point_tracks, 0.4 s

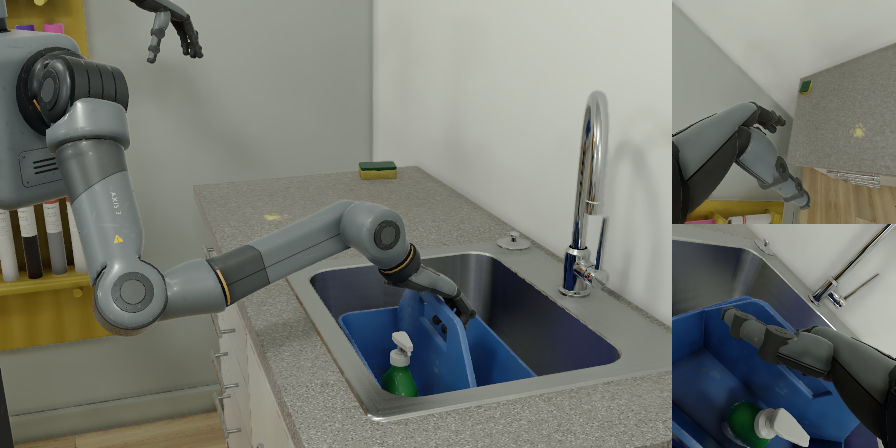R 144 172 1221, 1 95 32, 91 -14 39, 22, tips 114 35 65, 26 71 104, 6 75 110, -15 70 105. L -345 -361 1638, 1 95 32, -64 26 -72, 96, tips 17 13 122, 29 -106 123, 6 -107 125, -18 -107 121. Camera 716, -1 -95 -32
0: (428.1, 261.0, 1.182)
1: (414.3, 333.8, 1.213)
2: (437.2, 328.6, 1.229)
3: (0.114, 0.035, 0.065)
4: (0.026, 0.071, 0.104)
5: (0.006, 0.075, 0.110)
6: (-0.015, 0.070, 0.105)
10: (168.8, -5.2, 1.599)
11: (151.3, 56.2, 1.596)
12: (194.4, 50.9, 1.680)
13: (0.017, 0.013, 0.122)
14: (0.029, -0.106, 0.123)
15: (0.006, -0.107, 0.125)
16: (-0.018, -0.107, 0.121)

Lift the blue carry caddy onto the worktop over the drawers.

0: (428.2, 261.0, 1.182)
1: (418.0, 333.0, 1.215)
2: (433.7, 329.5, 1.226)
4: (0.025, 0.058, 0.098)
5: (0.006, 0.061, 0.103)
6: (-0.014, 0.057, 0.098)
10: (169.0, -5.1, 1.599)
11: (151.5, 56.2, 1.596)
12: (194.6, 50.9, 1.680)
